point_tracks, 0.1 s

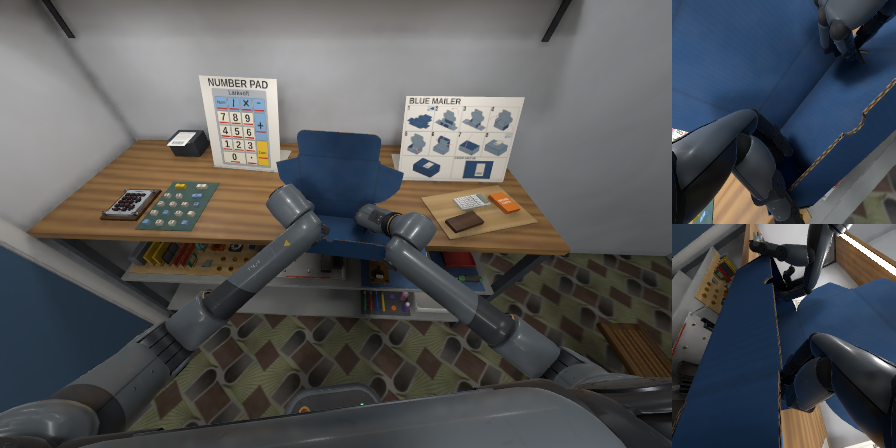R 93 4 706, 5 16 99, -82 -56 13, 0, tips 11 38 122, 24 50 125, 6 52 126, -14 43 56. L -104 11 679, -24 62 75, -23 72 -66, 67, tips 7 24 116, 25 -58 123, 6 -60 123, -13 -43 70. Base. Head -6 49. Camera 1434, 0 -65 -76
0: (367.9, 217.2, 0.588)
1: (367.1, 226.0, 0.704)
2: (361.8, 222.4, 0.707)
3: (0.011, 0.038, 0.122)
4: (0.024, 0.050, 0.125)
5: (0.006, 0.052, 0.126)
6: (-0.014, 0.043, 0.056)
10: (306.0, 199.2, 0.588)
11: (295.6, 237.6, 0.650)
12: (305.0, 216.8, 0.707)
13: (0.007, 0.024, 0.116)
14: (0.025, -0.058, 0.123)
15: (0.006, -0.060, 0.123)
16: (-0.013, -0.043, 0.070)
base: (0.000, 0.000, 0.000)
head: (-0.100, 0.862)

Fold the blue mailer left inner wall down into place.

0: (367.3, 216.2, 0.593)
1: (366.5, 225.4, 0.710)
2: (361.3, 221.9, 0.713)
3: (0.018, 0.064, 0.110)
4: (0.023, 0.036, 0.119)
5: (0.006, 0.034, 0.116)
10: (305.5, 203.3, 0.608)
11: (295.5, 241.6, 0.664)
12: (304.8, 222.1, 0.724)
13: (0.007, 0.029, 0.114)
16: (-0.013, -0.043, 0.069)
head: (-0.102, 0.862)
